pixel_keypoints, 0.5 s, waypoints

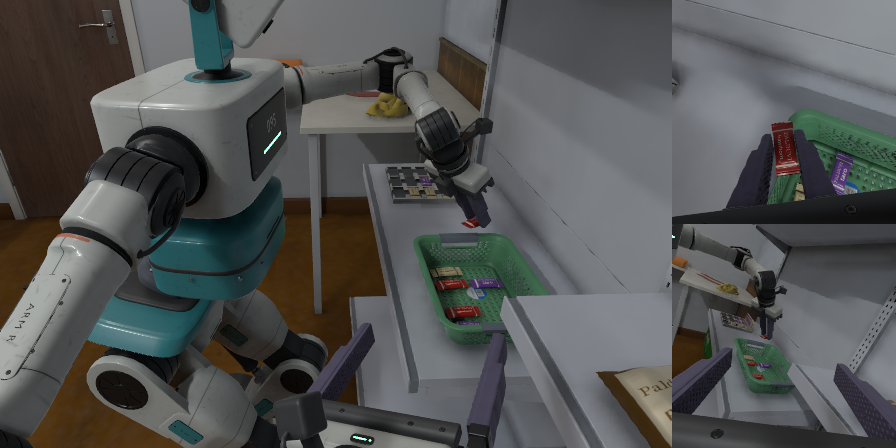R 92 122 468, 45 -38 81, 87 -3 -50, 128. L 300 -15 976, 47 58 66, 53 41 -74, 27. Base. Camera 589, -1 -87 -50

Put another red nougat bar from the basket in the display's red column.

R547808500524668500665688500 L608380653622429667606423648 B500500500
